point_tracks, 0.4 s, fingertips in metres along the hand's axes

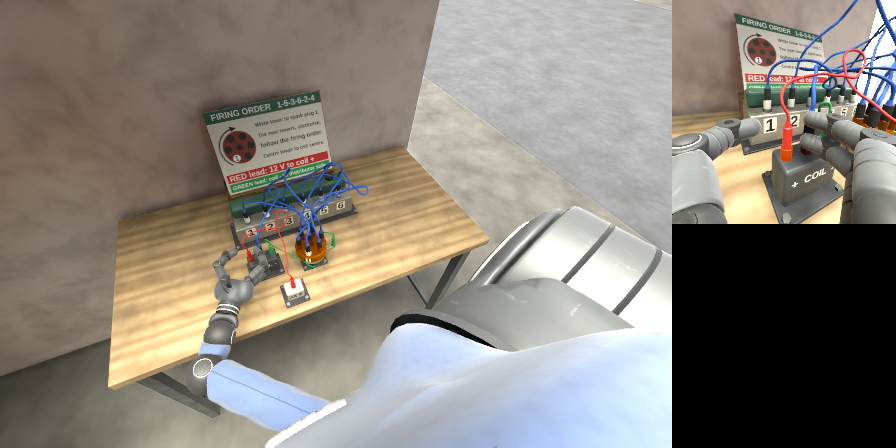R -282 91 946, 7 -75 65, 100 6 -4, 50, tips 0 -40 166, 15 33 168, -15 32 166. Base. Head -38 50. Camera 899, 0 -64 -76
0: (234.8, 285.5, 0.868)
1: (234.9, 251.0, 0.948)
2: (256.8, 252.4, 0.945)
3 thumb: (0.000, -0.040, 0.166)
4 index: (0.015, 0.033, 0.168)
5 middle: (-0.015, 0.032, 0.166)
base: (0.000, 0.000, 0.000)
head: (-0.669, 0.869)

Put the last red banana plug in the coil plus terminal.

0: (232.3, 291.0, 0.819)
1: (228.3, 255.5, 0.901)
2: (256.3, 256.0, 0.900)
3 thumb: (0.000, -0.041, 0.167)
4 index: (0.015, 0.043, 0.169)
5 middle: (-0.015, 0.045, 0.170)
base: (0.000, 0.000, -0.001)
